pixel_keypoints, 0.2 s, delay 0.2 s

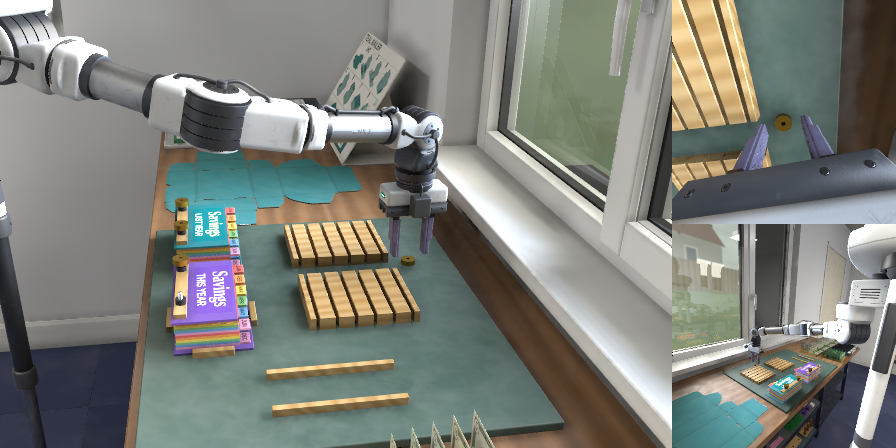R 132 42 1350, -3 91 41, 96 -9 26, 47. Base. Camera 627, 2 -92 -40

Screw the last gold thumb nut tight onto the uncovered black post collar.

R575455504 B500500500
